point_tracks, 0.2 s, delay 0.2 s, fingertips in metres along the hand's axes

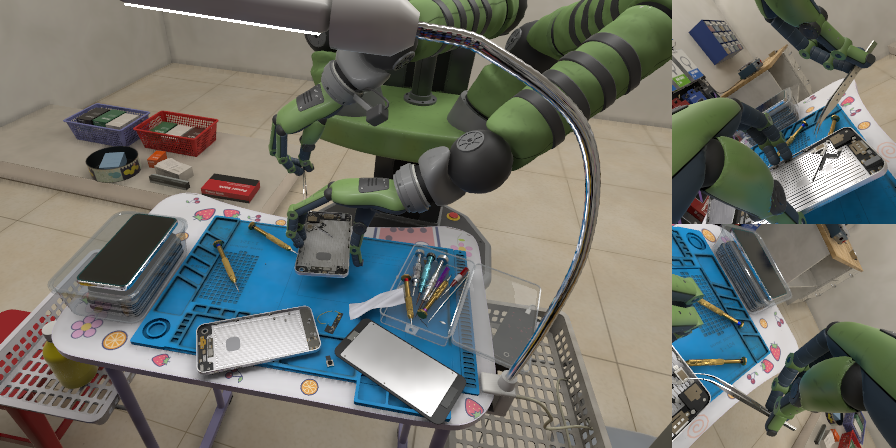R -55 -100 714, -8 53 85, -98 9 -15, 1, tips 15 31 146, 24 48 144, 6 46 144. L -11 35 645, -40 71 58, 91 37 18, 81, tips 15 11 144, 23 -84 144, 6 -86 144. Camera 477, 3 -79 -61
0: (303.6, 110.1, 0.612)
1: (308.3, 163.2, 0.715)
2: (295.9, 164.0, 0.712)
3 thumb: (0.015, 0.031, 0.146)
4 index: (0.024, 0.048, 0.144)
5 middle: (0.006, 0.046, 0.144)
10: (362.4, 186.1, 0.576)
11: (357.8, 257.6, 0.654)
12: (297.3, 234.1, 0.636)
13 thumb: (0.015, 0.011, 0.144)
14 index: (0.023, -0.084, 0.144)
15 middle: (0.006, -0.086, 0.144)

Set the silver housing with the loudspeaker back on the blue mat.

0: (285.7, 105.0, 0.609)
1: (291.3, 159.4, 0.712)
2: (279.3, 160.4, 0.708)
3 thumb: (0.016, 0.035, 0.146)
4 index: (0.023, 0.046, 0.143)
5 middle: (0.006, 0.045, 0.143)
10: (362.5, 186.0, 0.576)
11: (353.4, 255.8, 0.653)
12: (301.9, 235.8, 0.638)
13 thumb: (0.016, 0.007, 0.145)
14 index: (0.023, -0.081, 0.144)
15 middle: (0.006, -0.083, 0.143)
